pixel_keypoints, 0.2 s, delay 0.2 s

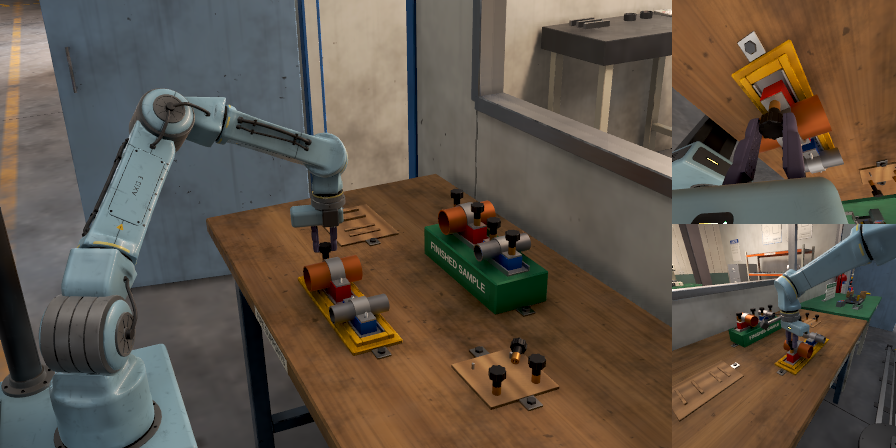R -11 43 1563, 5 91 41, 99 -9 7, 24. Base. Camera 774, -6 -91 -41

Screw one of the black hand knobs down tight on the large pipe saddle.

R489450493486528501499534485 B500500500
